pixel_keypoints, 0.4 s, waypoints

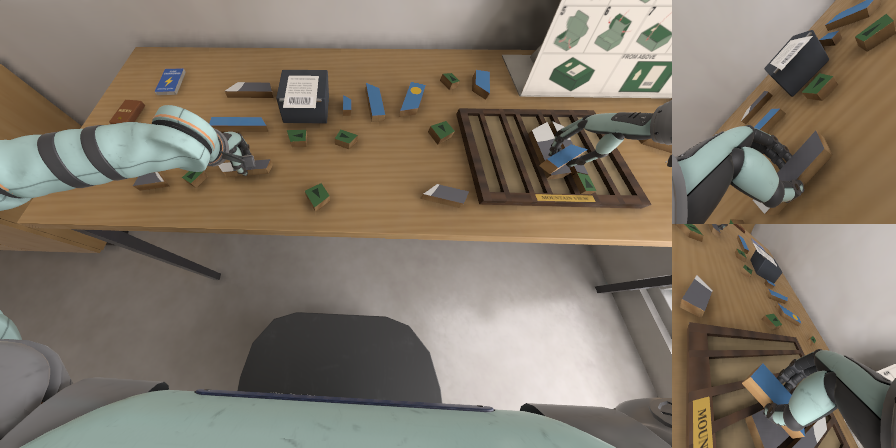R 462 -137 452, 1 41 91, -53 -77 35, 21, tips 14 23 104, 20 57 105, 6 57 105. L -213 -136 521, 1 41 91, 7 91 -41, 21, tips 13 -23 104, 20 -57 105, 6 -56 105. Base. Camera 1239, -1 -41 -91

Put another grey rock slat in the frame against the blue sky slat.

R780286560720376552711363540t500514496i499493498m499492497 L374324418402403441403389430t501486496i499507498m500508497 B500500500
